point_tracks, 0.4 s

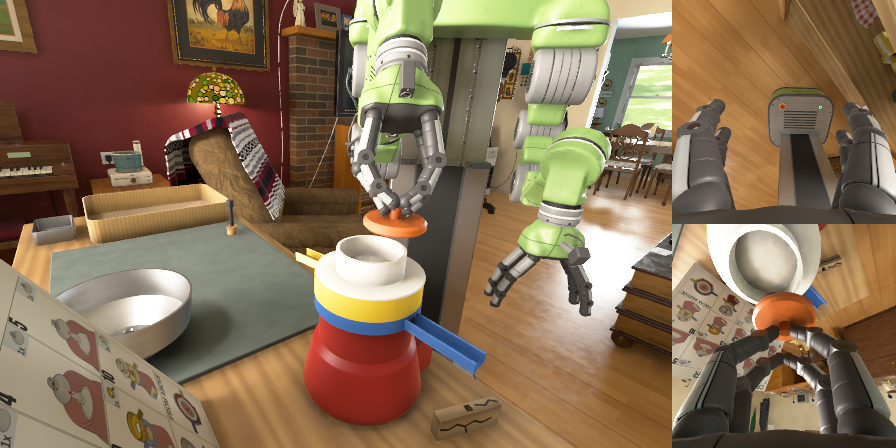R 68 -25 375, -5 99 -15, 100 5 -3, 9, tips 18 -11 146, 18 14 147, -18 5 146, -18 -7 146. L 360 135 610, -4 94 34, -99 -8 11, 126, tips 18 74 147, 18 -74 147, -18 -74 147, -18 74 147. Base. Camera 395, 4 -94 -34
0: (399.2, 99.0, 0.393)
1: (383.6, 199.4, 0.375)
2: (410.0, 200.6, 0.375)
3: (0.018, -0.011, 0.146)
4: (0.018, 0.014, 0.147)
5: (-0.018, 0.005, 0.146)
6: (-0.018, -0.007, 0.146)
10: (551.7, 236.5, 0.569)
11: (492.6, 294.0, 0.618)
12: (578.2, 302.3, 0.602)
13: (0.018, 0.074, 0.147)
14: (0.018, -0.074, 0.147)
15: (-0.018, -0.074, 0.147)
16: (-0.018, 0.074, 0.147)
base: (0.000, 0.000, 0.000)

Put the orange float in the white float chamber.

0: (401.1, 99.5, 0.392)
1: (389.7, 200.5, 0.374)
2: (407.9, 201.3, 0.373)
3: (0.018, -0.007, 0.144)
4: (0.018, 0.007, 0.144)
5: (-0.018, 0.000, 0.144)
6: (-0.018, -0.001, 0.143)
10: (553.0, 237.3, 0.568)
11: (493.6, 294.8, 0.617)
12: (579.5, 303.2, 0.601)
base: (-0.007, -0.007, 0.000)
